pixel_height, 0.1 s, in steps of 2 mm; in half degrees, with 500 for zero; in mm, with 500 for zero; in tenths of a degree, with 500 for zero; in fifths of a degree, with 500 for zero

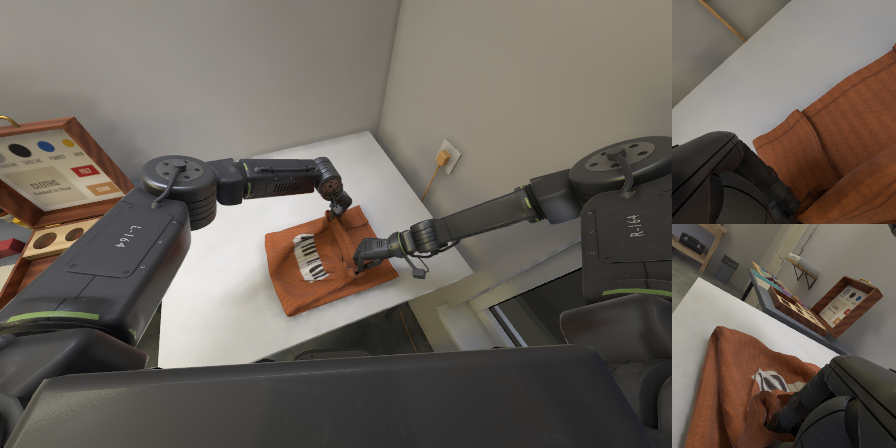R 67 583 245, -30 95 -11, -95 -29 13, 0, tips 11 30 104, 19 39 104, 2 40 107, -11 38 102, -23 40 92. L 0 585 423, -30 95 -11, -78 -31 -55, 1, tips 11 -29 105, 17 -42 105, 4 -42 105, -11 -38 102, -23 -40 92. Base. Head -3 56. Camera 1438, 0 83 55, 100 0 0

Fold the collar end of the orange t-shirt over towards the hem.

R361266426500500501500t503514495i498493497m501493496r500500500l500500500 L336215425500500500499t503482494i500510496m500504497r500500500l500500500 B500500500
